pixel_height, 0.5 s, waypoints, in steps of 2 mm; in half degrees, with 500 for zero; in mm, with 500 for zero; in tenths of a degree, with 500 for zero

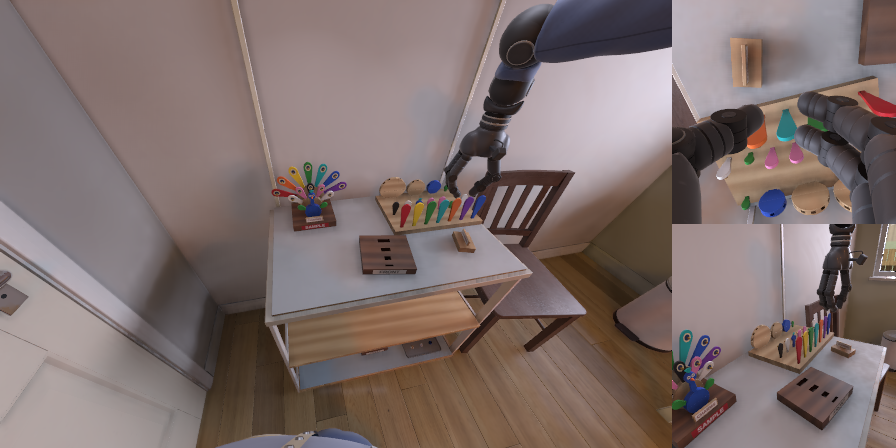R 378 360 567, -1 100 0, -99 -1 13, 26, tips 0 -28 177, 15 20 178, -15 20 178. Base. Camera 1336, 0 66 75, 100 0 0

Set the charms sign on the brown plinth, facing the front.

R469199472500502499474t500521494i500487496m500487496 B500501500
